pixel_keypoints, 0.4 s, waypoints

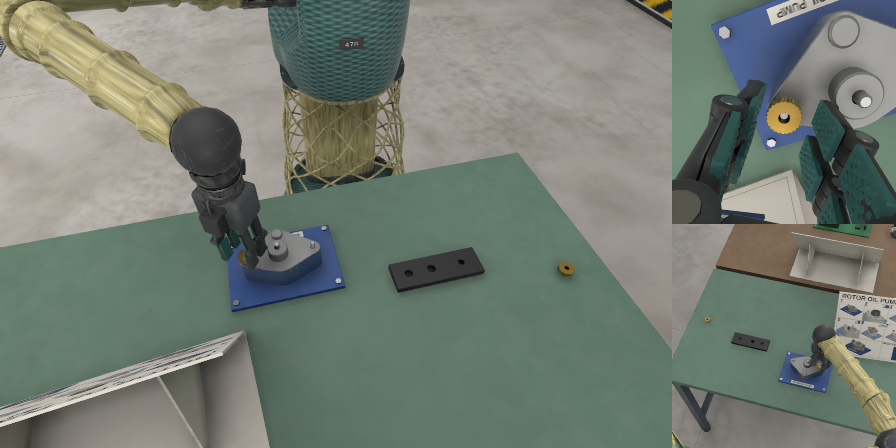R -160 42 700, 2 64 77, 93 28 -26, 38. Camera 664, -2 -63 -78

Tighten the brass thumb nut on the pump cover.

R393471516393547494422533532
